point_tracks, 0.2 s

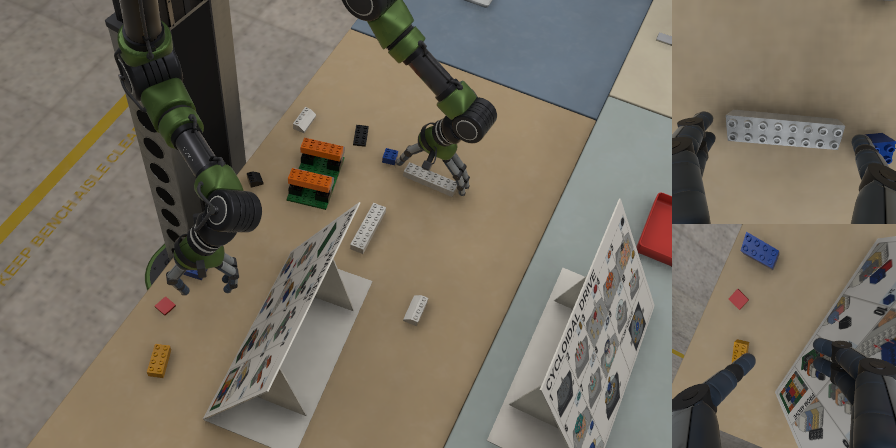R -250 118 1594, -2 58 82, 98 -16 14, 63, tips 0 -40 145, 12 40 146, -12 40 146. L 224 -114 1937, -2 58 81, -88 -39 26, 126, tips 0 83 141, 12 -81 142, -12 -81 142. Base. Camera 1536, 2 -58 -82
0: (197.8, 250.1, 1.496)
1: (183.1, 288.2, 1.589)
2: (226.2, 281.1, 1.600)
3: (0.000, -0.040, 0.145)
4: (0.012, 0.040, 0.146)
5: (-0.012, 0.040, 0.146)
10: (437.0, 139.8, 1.839)
11: (402.6, 162.3, 1.956)
12: (459.8, 185.9, 1.918)
13: (0.000, 0.083, 0.141)
14: (0.012, -0.081, 0.142)
15: (-0.012, -0.081, 0.142)
base: (0.000, 0.000, 0.000)

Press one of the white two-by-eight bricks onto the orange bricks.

0: (197.8, 250.1, 1.496)
1: (183.1, 288.2, 1.589)
2: (226.3, 281.1, 1.600)
10: (436.4, 141.8, 1.845)
11: (402.3, 164.1, 1.962)
12: (459.2, 187.7, 1.923)
13: (0.000, 0.076, 0.144)
14: (0.012, -0.076, 0.144)
15: (-0.012, -0.075, 0.144)
